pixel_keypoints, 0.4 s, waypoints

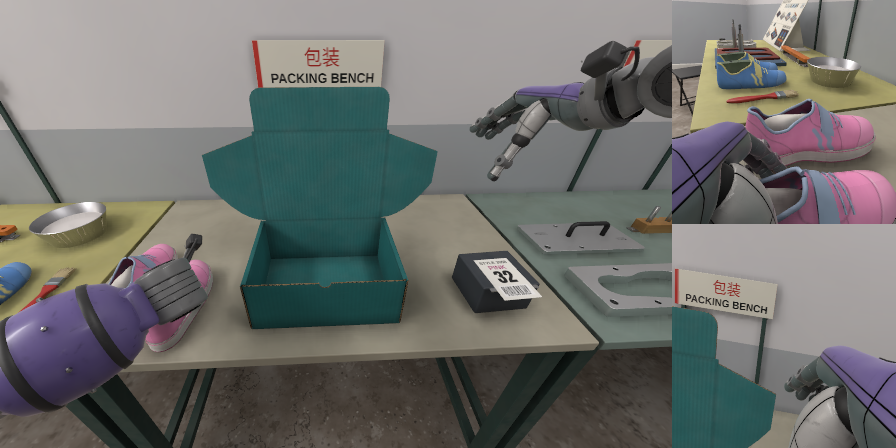R 240 -121 455, -44 53 73, 11 -77 63, 96, tips 15 -12 123, 21 106 124, 4 106 125, -13 107 122. L -325 148 573, 0 37 93, 100 0 0, 82, tips 15 2 125, 21 -95 126, 4 -95 125, -12 -96 122. Base. Head 0 33. Camera 486, 0 -84 -55

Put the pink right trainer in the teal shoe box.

R725287500t500500500r500500500 L300594500358608500319608500t500486500i500514500m500515500r500515500 B500500500
